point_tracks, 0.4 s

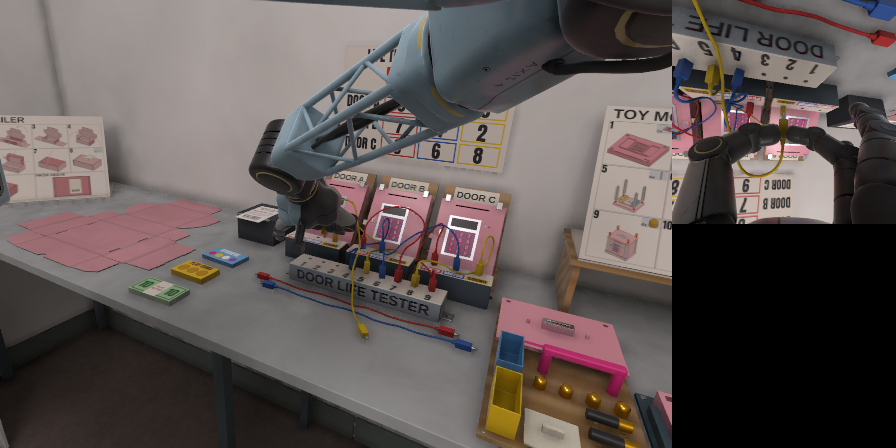R -26 7 797, 18 37 91, -96 -14 24, 4, tips 0 -16 158, 30 94 176, 0 12 161, -30 94 177. Base. Camera 402, 5 -94 -34
0: (309.2, 202.4, 0.688)
1: (328.4, 227.0, 0.794)
2: (317.3, 225.4, 0.800)
3: (0.000, -0.016, 0.158)
4: (0.030, 0.094, 0.176)
5: (0.000, 0.012, 0.161)
6: (-0.030, 0.094, 0.177)
base: (0.000, 0.000, 0.000)

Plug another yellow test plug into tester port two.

0: (313.5, 171.3, 0.693)
1: (327.7, 212.3, 0.786)
2: (318.6, 211.2, 0.791)
3: (0.000, -0.003, 0.149)
4: (0.030, 0.094, 0.177)
5: (0.000, -0.009, 0.147)
6: (-0.030, 0.095, 0.176)
